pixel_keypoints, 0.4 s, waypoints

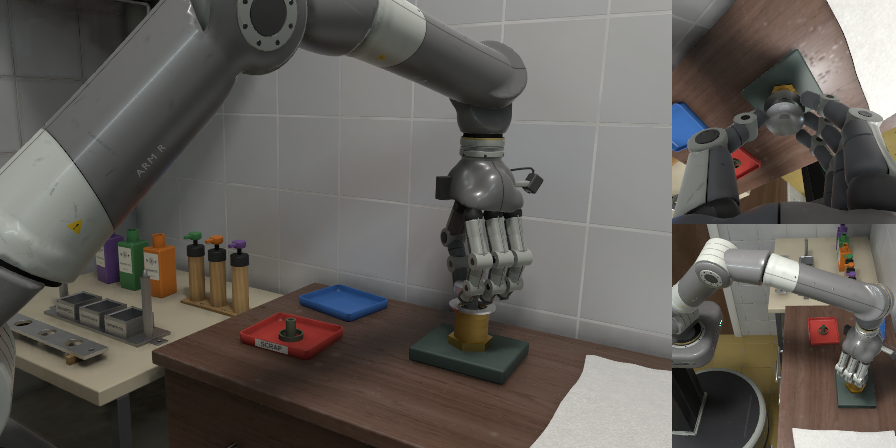R 197 81 840, -1 98 20, 31 20 -93, 48, tips 0 -36 176, 30 29 177, 0 35 178, -30 30 177. Base. Camera 369, 1 -98 -20

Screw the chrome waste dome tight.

R641460499641576488630590509t500504499i500500500m500496499r500500500 B500500500
